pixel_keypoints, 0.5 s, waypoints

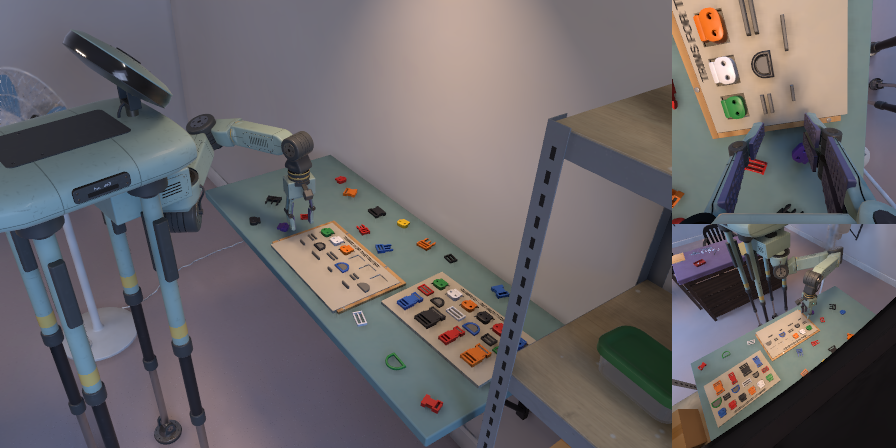R -106 -13 1777, 1 83 55, -92 22 -32, 50. Base. Camera 1042, 0 -83 -55

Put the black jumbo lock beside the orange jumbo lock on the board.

R422430541435478537413482542 B500500500
